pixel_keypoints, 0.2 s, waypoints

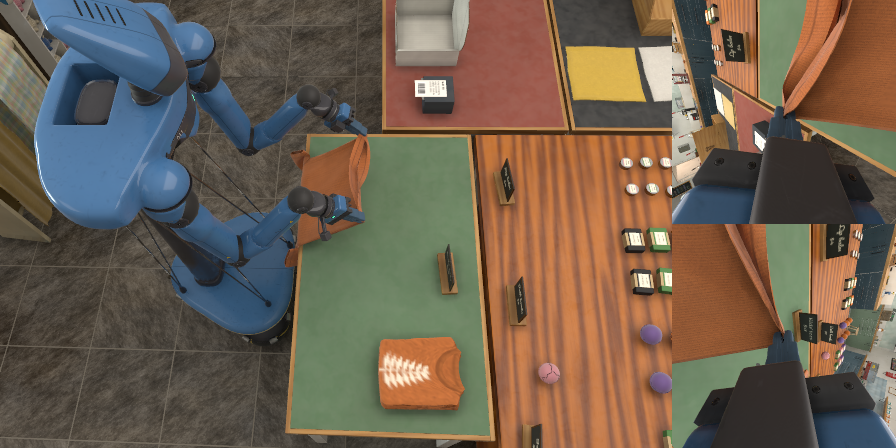R 72 -21 1670, 76 21 61, 64 -39 -66, 3. L 85 -302 1803, 76 39 52, -63 22 75, 4. Base. Camera 1699, -5 -43 -90

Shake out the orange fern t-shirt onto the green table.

R492475500521490498524487502 L497335500521364502528359498 B525500500
